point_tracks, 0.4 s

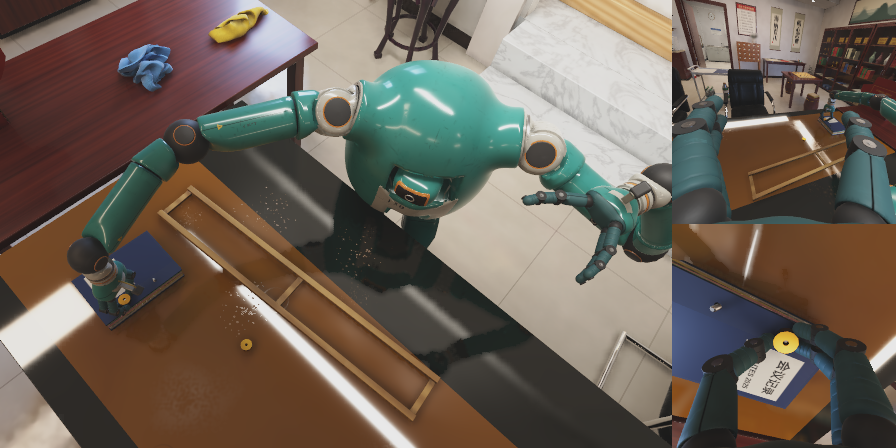R -506 179 1104, -9 50 86, -27 82 -50, 19, tips 0 -18 145, 12 18 146, -12 19 146. L 364 19 751, -89 39 -24, -45 -82 36, 126, tips 0 75 145, 12 -74 147, -12 -74 147. Base. Camera 1904, 9 -50 -86
0: (107.0, 277.7, 1.001)
1: (128.1, 290.1, 1.114)
2: (119.8, 305.0, 1.095)
3: (0.000, -0.018, 0.145)
4: (0.012, 0.018, 0.146)
5: (-0.012, 0.019, 0.146)
10: (612.7, 207.1, 0.780)
11: (530.8, 199.2, 0.778)
12: (587.0, 273.1, 0.725)
13: (0.000, 0.075, 0.145)
14: (0.012, -0.074, 0.147)
15: (-0.012, -0.074, 0.147)
base: (0.000, 0.000, 0.000)

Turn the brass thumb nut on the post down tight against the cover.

0: (106.7, 277.7, 1.001)
1: (122.7, 288.3, 1.116)
2: (124.4, 306.8, 1.094)
3: (0.000, -0.023, 0.146)
4: (0.012, 0.022, 0.146)
5: (-0.012, 0.023, 0.146)
10: (612.7, 207.2, 0.780)
11: (530.8, 199.3, 0.778)
12: (587.0, 273.3, 0.725)
